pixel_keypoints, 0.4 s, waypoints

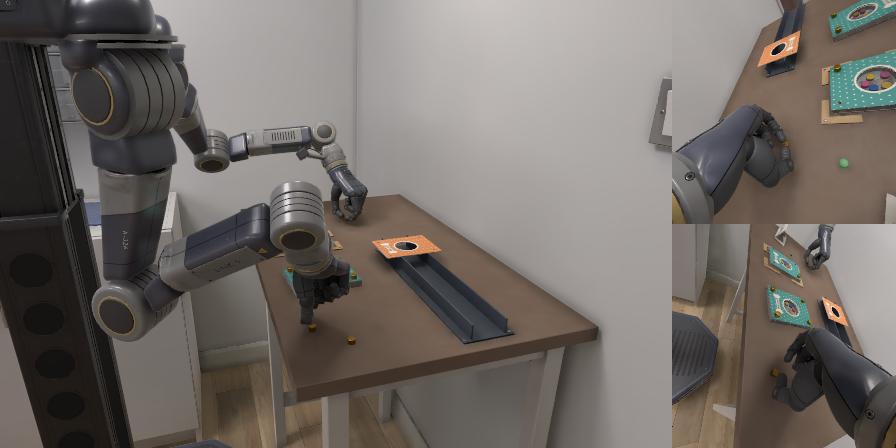R -36 146 737, 2 94 34, 20 -34 92, 10, tips 18 29 107, 18 65 108, 7 44 74, -10 40 66, -21 39 59. L 25 -8 1213, -7 96 27, -72 -23 65, 0, tips 17 -35 106, 18 -56 108, 7 -43 65, -10 -40 58, -22 -40 53. Base. Camera 416, -1 -94 -34

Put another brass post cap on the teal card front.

R474532500475643497479627503t500500499i500500500m500500500r500500500l500500500 L503429480506491497510492502t502488493i503511494m500499498r500499499l500500499
